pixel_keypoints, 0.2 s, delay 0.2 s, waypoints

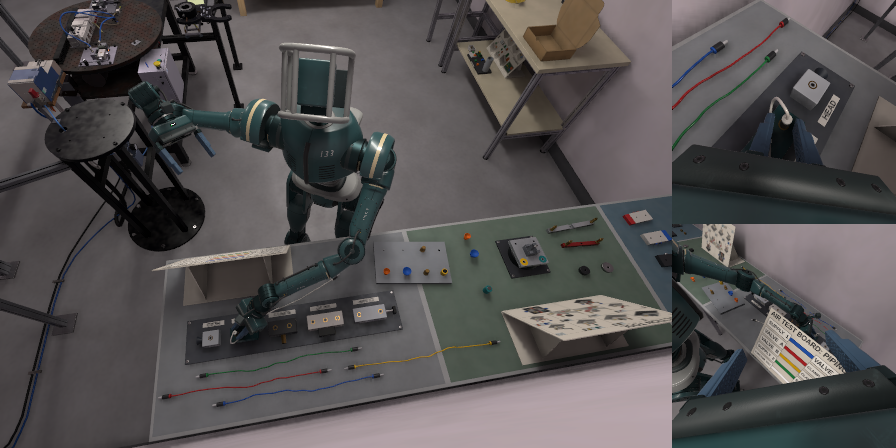R -402 -181 931, 56 80 23, -49 54 -68, 110. L -340 373 1129, -60 69 41, -57 -72 39, 27. Base. Camera 2099, 3 -48 -88

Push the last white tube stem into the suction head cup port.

R331350501 L425614461403634465411655461 B500500500
